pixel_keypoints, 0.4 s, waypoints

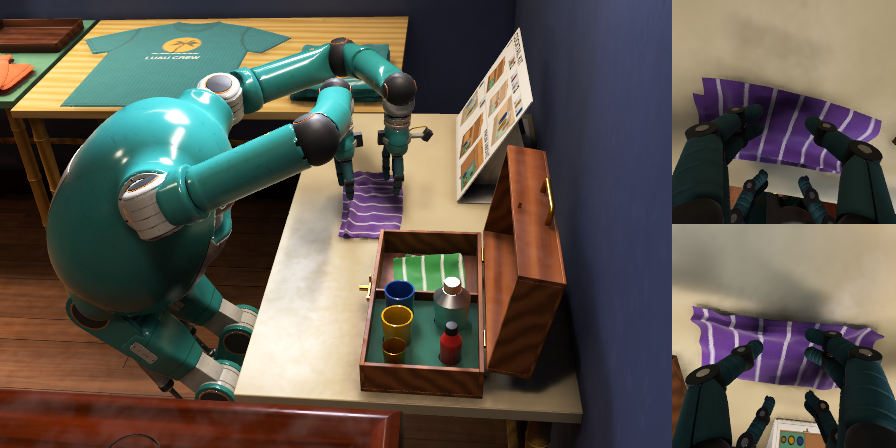R 28 -88 1809, 12 81 57, -12 -56 82, 46, tips 0 -32 146, 12 31 147, -12 31 146. L 135 -100 1821, -1 82 57, 11 57 -81, 46, tips 0 32 146, 12 -31 147, -12 -31 147. Base. Camera 1825, -6 -82 -57

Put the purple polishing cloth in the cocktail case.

R508372504514450503514428503t500500500i500500500m500500500 L559371497557449499556428496t500500500i500500500m500501500 B500500500
